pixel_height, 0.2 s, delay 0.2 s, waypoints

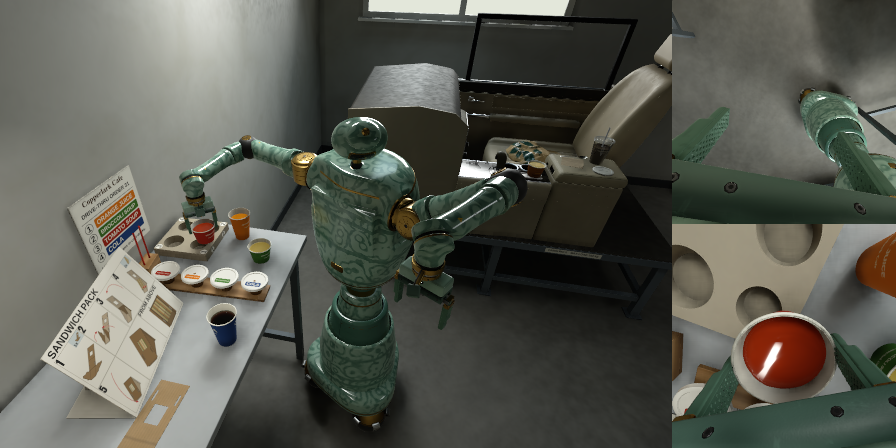R -523 938 1283, 1 100 0, 89 -1 45, 90. L 199 701 639, 0 100 0, -73 0 68, 110. Base. Camera 1072, 0 58 81, 100 -1 0

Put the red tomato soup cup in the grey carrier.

R178223134501487501495 L419308372500500500500 B500500501
